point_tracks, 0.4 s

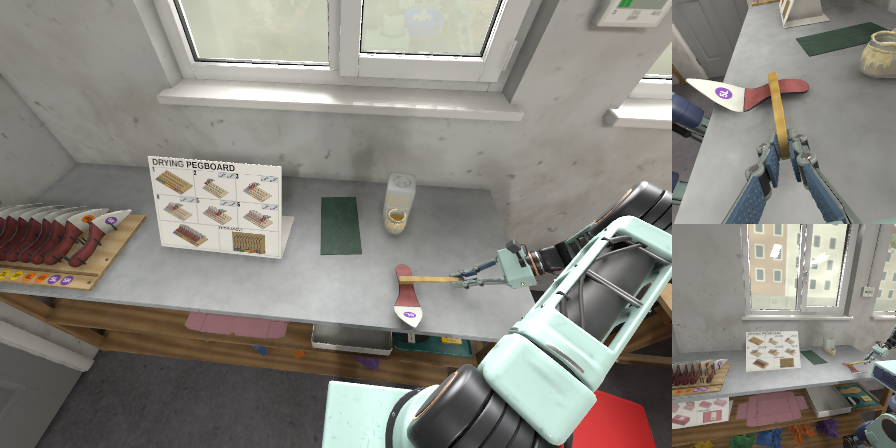R 360 166 810, -80 33 50, 4 -81 59, 13. Base. Head 6 49. Camera 761, 0 -66 -75
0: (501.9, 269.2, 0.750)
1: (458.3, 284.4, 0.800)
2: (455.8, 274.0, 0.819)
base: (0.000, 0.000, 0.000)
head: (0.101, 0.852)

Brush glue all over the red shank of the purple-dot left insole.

0: (510.2, 269.2, 0.746)
1: (465.7, 284.0, 0.799)
2: (463.3, 274.8, 0.816)
head: (0.098, 0.850)
